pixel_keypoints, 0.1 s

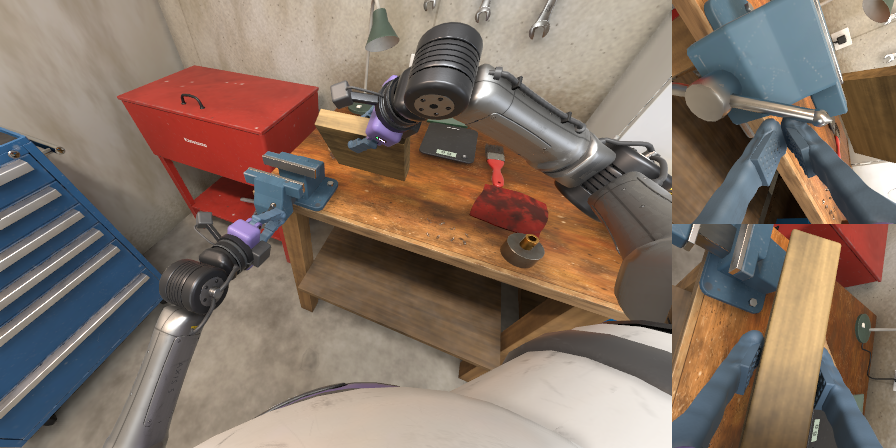R 48 -168 473, -31 -4 95, 35 -93 8, 33. L -124 -13 536, 40 -50 77, 25 -75 -61, 0. Camera 472, 0 -67 -74

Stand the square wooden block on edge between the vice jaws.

R561284445518350452523337453 L401538499
